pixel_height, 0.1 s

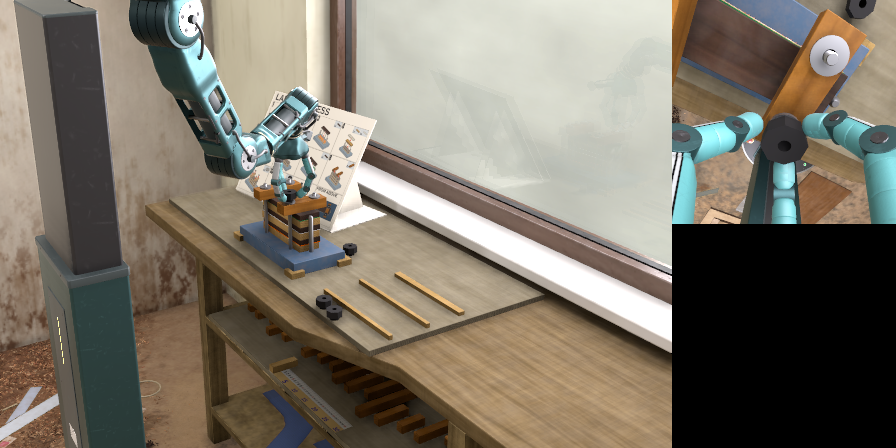R -117 727 2032, 0 100 0, 51 0 -86, 37, tips 0 -28 152, 22 13 152, -23 14 153. Base. Camera 926, 0 37 93, 100 0 0

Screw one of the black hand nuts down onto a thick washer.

R289191199500454500502t500500500i502501500m500500500 B500500500
